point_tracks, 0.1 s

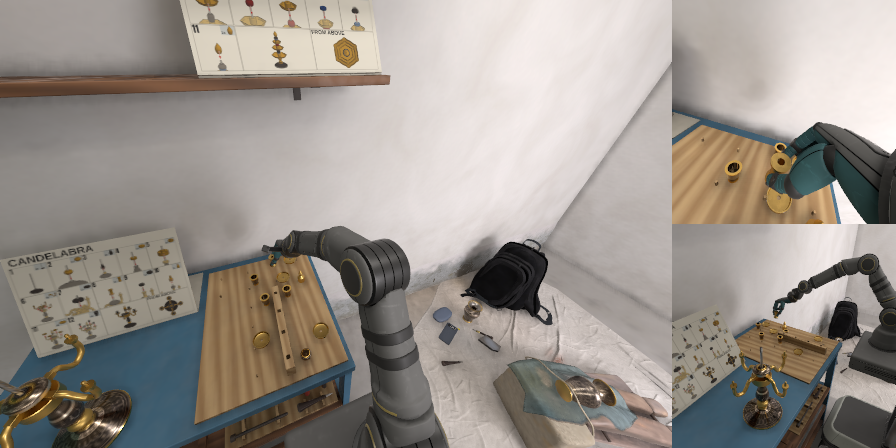R -220 125 780, -50 74 45, -16 -59 79, 5, tips 13 26 104, 15 49 106, 6 38 53. Base. Camera 707, 0 -81 -59
0: (285.8, 234.0, 0.727)
1: (271.8, 261.4, 0.770)
2: (272.2, 256.3, 0.790)
3: (0.013, 0.026, 0.104)
4: (0.015, 0.049, 0.106)
5: (0.006, 0.038, 0.053)
base: (0.000, 0.000, 0.000)

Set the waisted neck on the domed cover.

0: (269.9, 236.0, 0.663)
1: (256.2, 267.3, 0.702)
2: (256.0, 262.9, 0.717)
3: (0.015, 0.040, 0.100)
4: (0.016, 0.035, 0.100)
